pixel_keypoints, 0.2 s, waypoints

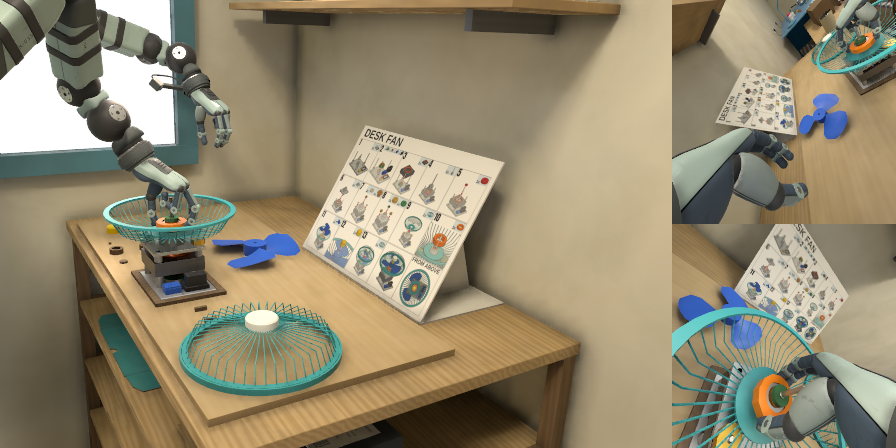R -293 -6 1137, -4 96 29, 100 5 -3, 45, tips 11 10 104, 20 68 105, 5 67 105, -8 36 47. L -280 -187 1433, -4 95 29, -87 -18 46, 29, tips 12 -18 105, 20 -60 105, 5 -60 106, -8 -34 56. Base. Camera 469, 4 -95 -30

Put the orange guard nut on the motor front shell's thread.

R334395501323491504350495497t499500500i500501500m500501500r500500500 L375295500369373499383377501t500500500i500500500m500500500r500500499 B500500500
